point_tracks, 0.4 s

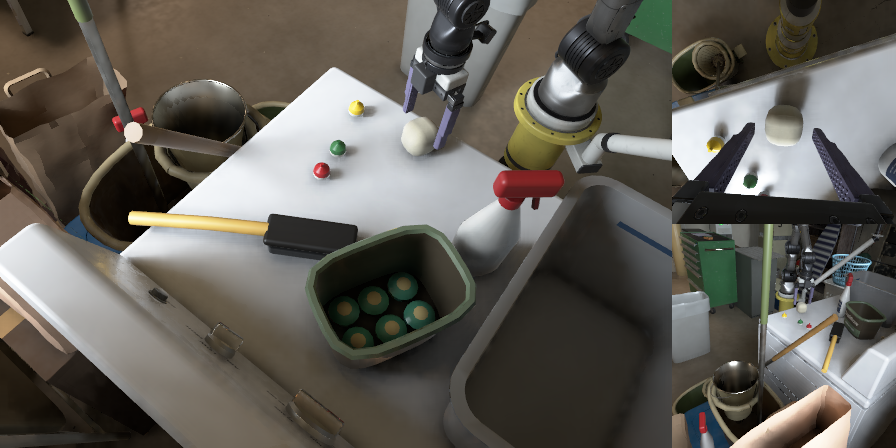R 150 -171 872, -5 50 86, 51 76 -41, 80. Camera 1637, 5 -50 -86
0: (439.4, 68.3, 0.769)
1: (406.6, 102.9, 0.893)
2: (440.7, 142.7, 0.851)

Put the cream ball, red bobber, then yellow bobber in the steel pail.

0: (433.5, 87.4, 0.802)
1: (402.6, 118.2, 0.926)
2: (435.3, 157.2, 0.885)
